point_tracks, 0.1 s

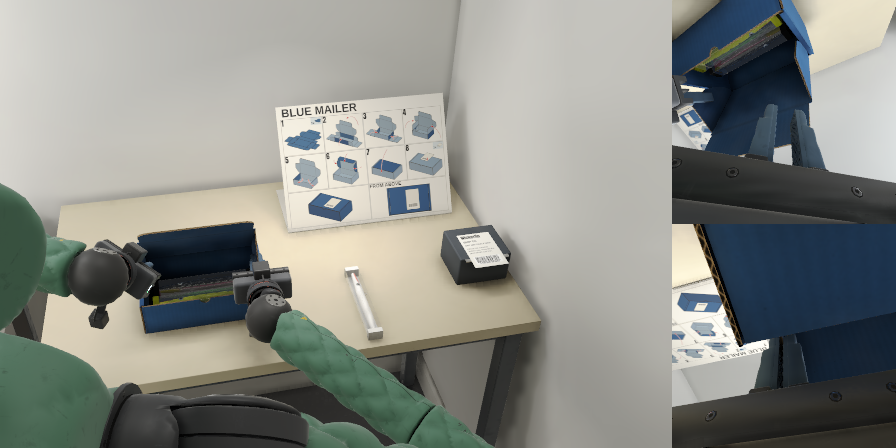R -165 76 1454, -21 -46 86, -98 10 -19, 2. L -354 72 1270, 3 -4 100, -83 -55 0, 16. Base. Camera 1880, 2 -81 -59
0: (262.8, 291.2, 1.351)
1: (260.8, 258.9, 1.456)
2: (250.2, 260.1, 1.452)
10: (117.2, 269.8, 1.151)
11: (131.3, 257.5, 1.270)
12: (147.9, 268.4, 1.270)
base: (0.000, 0.000, 0.000)

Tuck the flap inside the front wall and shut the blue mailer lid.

0: (262.5, 291.3, 1.351)
1: (260.3, 259.1, 1.457)
2: (250.5, 260.2, 1.453)
10: (120.7, 246.0, 1.139)
11: (137.0, 244.6, 1.260)
12: (150.8, 258.5, 1.256)
